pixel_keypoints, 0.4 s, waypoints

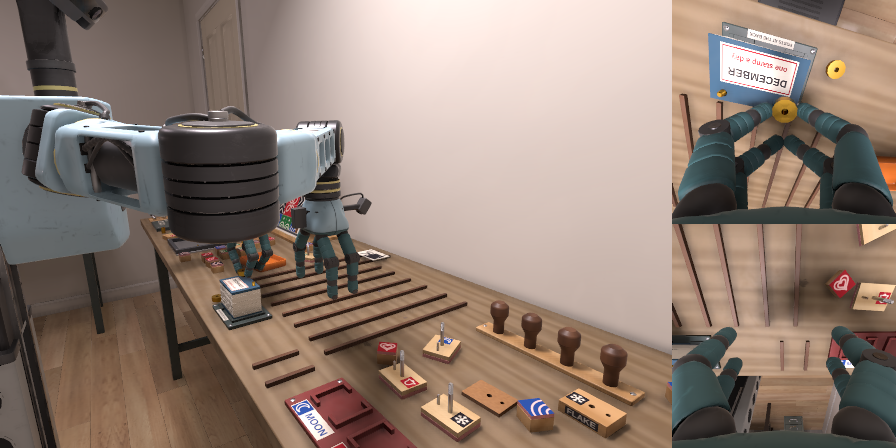R -18 89 662, 3 98 22, 51 17 -84, 94, tips 19 -55 131, 19 55 131, -19 55 131, -19 -55 131. L -185 94 862, 3 97 22, -69 -14 71, 21, tips 19 19 131, 19 -18 131, -19 -8 127, -19 8 127. Base. Camera 357, -4 -98 -22

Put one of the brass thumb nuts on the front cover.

R486472501473563504507593498t500500500i500500500m500500500r500501500 L409477499407555501421561498t500501500i500498500m500491502r500509502 B501499500
